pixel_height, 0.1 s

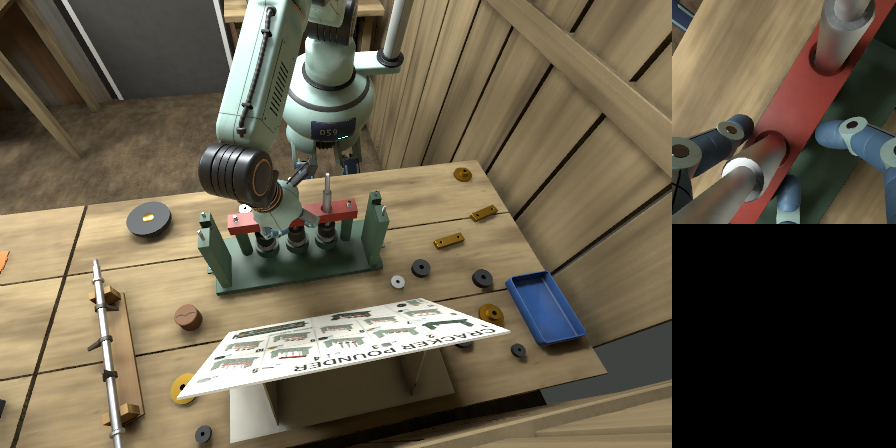R -67 549 391, 21 91 36, 23 31 -92, 48, tips 0 -33 152, 27 18 145, -24 18 146. Base. Camera 685, 3 82 57, 100 -4 0

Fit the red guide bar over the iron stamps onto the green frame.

R292212156500500500537t500484494i516508501m480508500 B500500500
